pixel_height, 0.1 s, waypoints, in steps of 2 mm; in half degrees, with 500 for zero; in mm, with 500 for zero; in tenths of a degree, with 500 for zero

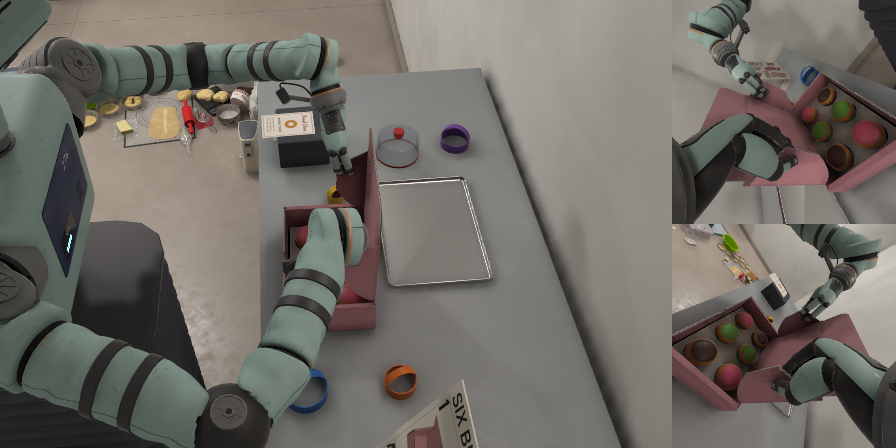R 14 870 698, 21 98 2, 4 -3 100, 0, tips 13 36 102, 15 45 103, 3 46 103. L -3 870 909, 21 98 2, -20 3 98, 0, tips 15 -35 102, 20 -46 104, 3 -45 103. Base. Camera 1880, -1 75 66, 100 2 0

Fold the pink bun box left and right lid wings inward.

R353258505t503521488i502485493m500496498 L341168505500499500500t501483492i497513494m500502499
